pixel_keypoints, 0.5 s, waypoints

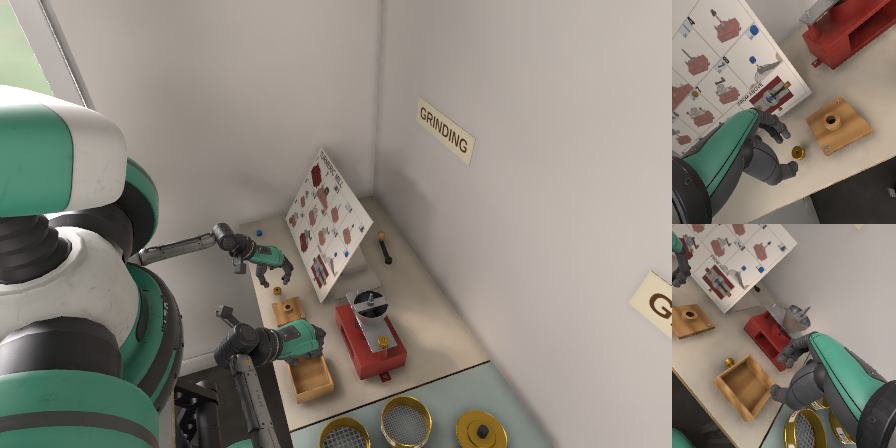R -70 281 867, 17 69 70, 76 -55 36, 35, tips 15 22 124, 23 72 125, 7 72 125, -10 41 66, -21 39 60. L -176 166 1152, 3 77 64, -94 23 -24, 37, tips 15 -21 124, 24 -73 125, 6 -73 125, -10 -40 67, -21 -39 59. Base. Camera 906, -2 -77 -64

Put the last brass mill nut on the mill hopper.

R454648500456703499478675501t500499500i500501500m500501500r500500500l500500500 L435553514432600515447593512t500494499i500504500m500504500r500500499l500500500 B500500500
